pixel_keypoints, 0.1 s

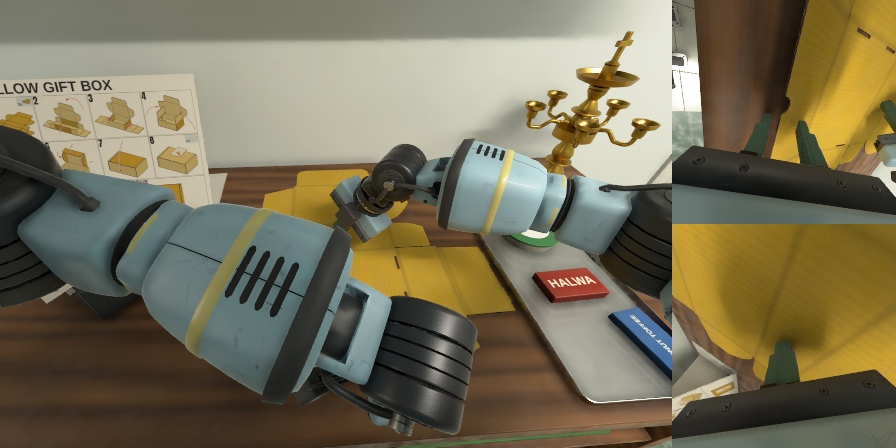R -1 16 606, -48 46 75, 56 81 -14, 0. L 52 182 398, -3 41 91, -5 -91 41, 35. Base. Head -8 41. Camera 429, 0 -75 -66

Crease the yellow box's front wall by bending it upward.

R529473510496512507501524506 L552667508 B500500500
